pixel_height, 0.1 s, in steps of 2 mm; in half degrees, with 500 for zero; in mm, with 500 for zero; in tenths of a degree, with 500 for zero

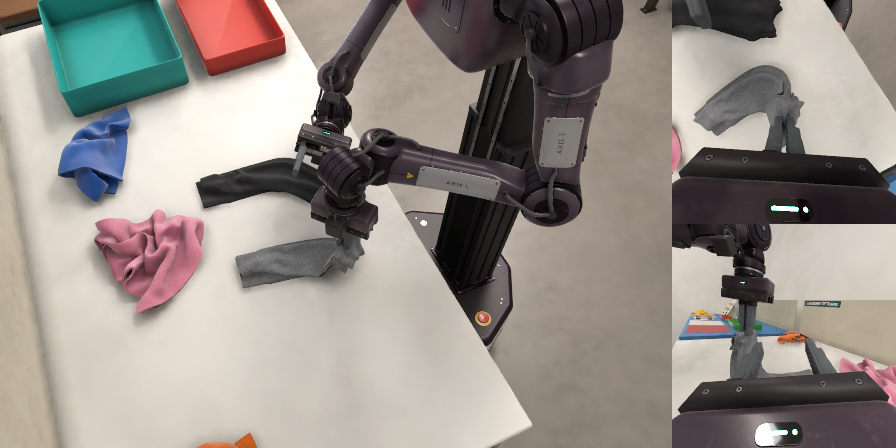R -60 956 739, -20 -17 -97, -95 -20 23, 60. L 2 964 587, 0 100 0, 90 -1 -44, 5. Base. Camera 1919, -1 84 54, 100 2 0

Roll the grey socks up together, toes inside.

R312174481 L332234486501493500499 B500500500
